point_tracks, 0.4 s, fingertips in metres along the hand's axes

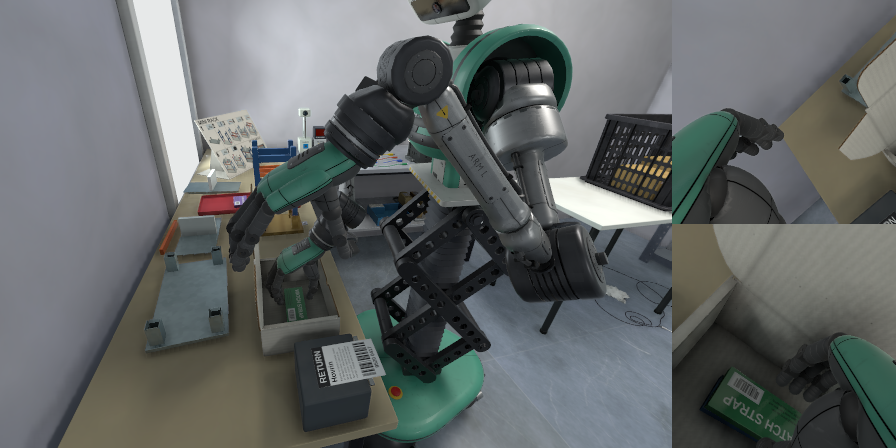R -89 157 659, -6 88 47, -97 6 -24, 49, tips 14 15 124, 21 79 126, 4 79 125, -13 79 122, -27 77 110. L -48 31 360, -4 88 48, 100 1 7, 96, tips 15 12 123, 21 -106 124, 4 -106 125, -13 -107 122, -28 -104 102. Base. Camera 501, 4 -88 -47
0: (293.8, 248.8, 0.603)
1: (309.7, 293.2, 0.668)
2: (278.1, 296.9, 0.651)
3 thumb: (0.014, 0.015, 0.124)
4 index: (0.021, 0.079, 0.126)
5 middle: (0.004, 0.079, 0.125)
6 ring: (-0.013, 0.079, 0.122)
7 little: (-0.027, 0.077, 0.110)
10: (291.9, 148.6, 0.303)
11: (343.1, 249.0, 0.364)
12: (245.0, 249.0, 0.356)
13 thumb: (0.015, 0.012, 0.123)
14 index: (0.021, -0.106, 0.124)
15 middle: (0.004, -0.106, 0.125)
16 ring: (-0.013, -0.107, 0.122)
17 little: (-0.028, -0.104, 0.102)
base: (0.000, 0.000, 0.000)

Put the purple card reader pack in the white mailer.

0: (296.5, 216.6, 0.585)
1: (315.5, 265.0, 0.651)
2: (277.2, 268.8, 0.632)
3 thumb: (0.015, 0.008, 0.124)
4 index: (0.021, 0.086, 0.126)
5 middle: (0.004, 0.086, 0.125)
6 ring: (-0.013, 0.086, 0.122)
7 little: (-0.027, 0.088, 0.110)
10: (291.9, 148.4, 0.303)
11: (343.1, 248.7, 0.364)
12: (245.1, 248.7, 0.356)
